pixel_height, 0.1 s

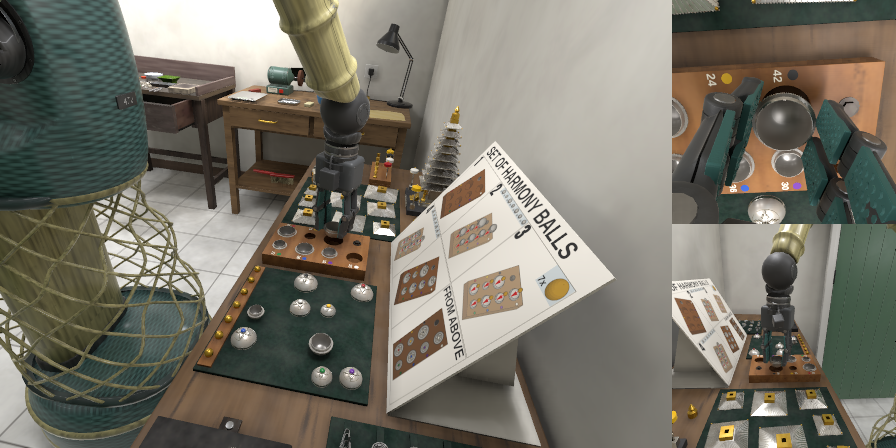R 27 359 601, 0 100 0, 87 0 -48, 42. Camera 429, 4 52 85, 100 -8 0

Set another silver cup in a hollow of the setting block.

R333223065500500500496
